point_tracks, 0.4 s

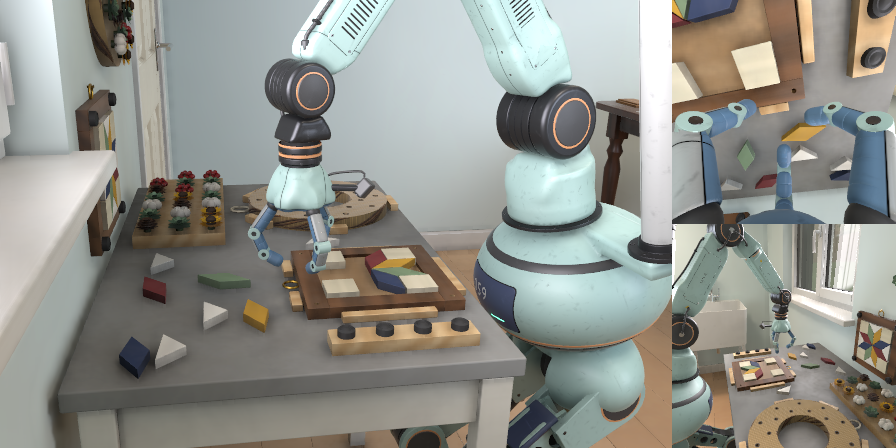R -50 57 991, 0 95 32, -53 27 -81, 58, tips 0 -43 145, 29 16 134, -29 17 135. Base. Camera 443, 1 -95 -32
0: (299.7, 182.4, 0.953)
1: (315.4, 254.5, 1.022)
2: (284.9, 271.5, 0.960)
3: (0.000, -0.043, 0.145)
4: (0.029, 0.016, 0.134)
5: (-0.029, 0.017, 0.135)
base: (0.000, 0.000, 0.000)

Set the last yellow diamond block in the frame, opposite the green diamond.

0: (289.6, 194.1, 0.951)
1: (305.2, 267.9, 1.012)
2: (275.4, 280.8, 0.966)
3: (0.000, -0.034, 0.139)
4: (0.026, 0.015, 0.132)
5: (-0.026, 0.015, 0.131)
